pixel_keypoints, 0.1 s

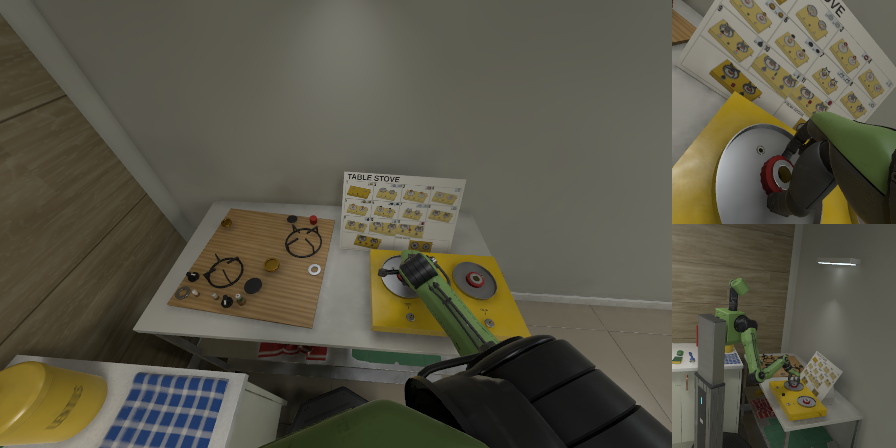R 226 164 735, 12 67 73, 25 -73 63, 28, tips 14 17 124, 16 77 125, 7 44 66, -10 42 58. Base. Head -18 48. Camera 1585, 0 -67 -74

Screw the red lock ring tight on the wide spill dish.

R574542498567579506568566493t503524494i503472493m500500498r500501498 B500500500
